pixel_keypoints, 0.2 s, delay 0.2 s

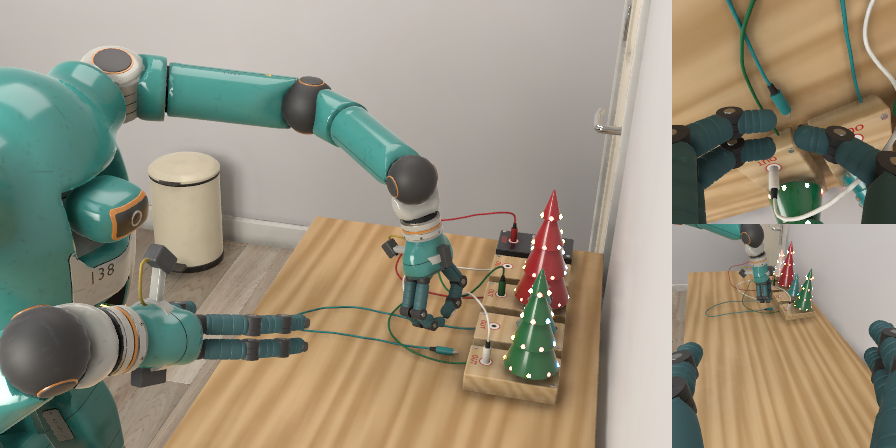R -100 99 962, 58 -2 81, 81 11 -58, 126, tips 0 -75 146, 12 74 147, -12 74 147. L 161 150 1461, 22 91 34, 70 -39 60, 11, tips 0 15 129, 12 -13 130, -12 -13 130. Base. Camera 846, 1 -89 -45

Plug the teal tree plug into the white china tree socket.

R313663500 L597554497605647509599668498t500504500i500494500m500494500 B500500500
